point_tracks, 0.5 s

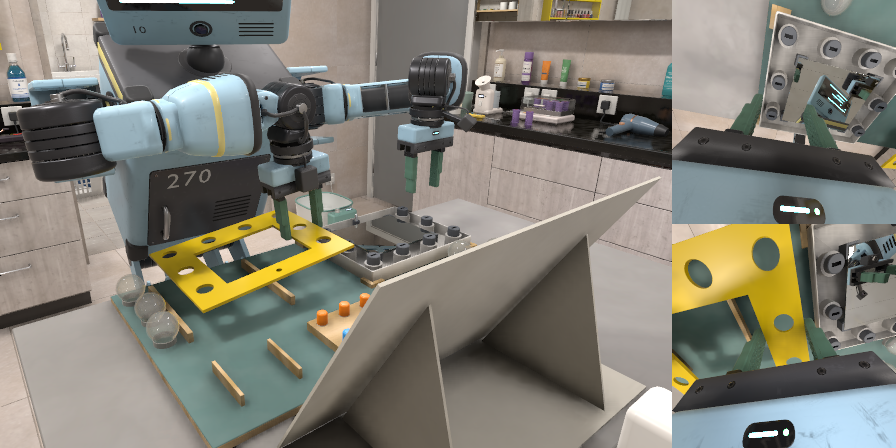R -59 4 864, 8 91 42, 79 -31 52, 55. L 176 -82 1011, 0 93 37, -80 22 -56, 57. Base. Camera 420, 0 -93 -37
0: (292.4, 158.7, 0.814)
1: (282.3, 232.1, 0.844)
2: (318.2, 218.6, 0.883)
10: (425.8, 123.1, 0.967)
11: (408.2, 186.0, 0.989)
12: (434.9, 179.2, 1.033)
base: (0.000, 0.000, 0.000)

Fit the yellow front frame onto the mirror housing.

0: (304.3, 158.5, 0.810)
1: (295.4, 230.5, 0.846)
2: (327.7, 221.0, 0.871)
10: (425.8, 123.1, 0.967)
11: (408.2, 186.0, 0.989)
12: (434.8, 179.2, 1.033)
